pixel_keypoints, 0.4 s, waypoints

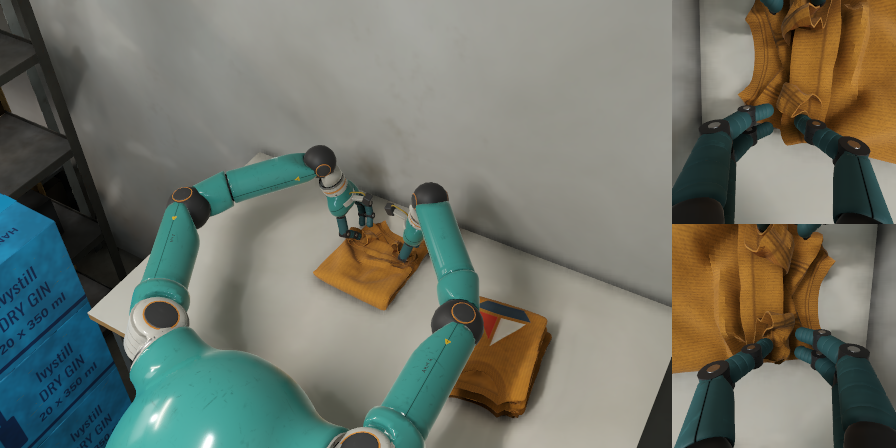R 168 54 1768, -10 44 89, 47 -77 43, 24, tips 0 -21 145, 12 20 147, -12 19 146. L 59 9 1822, 40 62 67, -47 77 -43, 22, tips 0 20 145, 12 -19 146, -12 -19 146. Camera 1327, -5 -72 -70

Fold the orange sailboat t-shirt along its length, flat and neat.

R583496504568541505577514505t500500500i500500500m500501500 L505453504522512503532487504t500501500i500499500m500499500
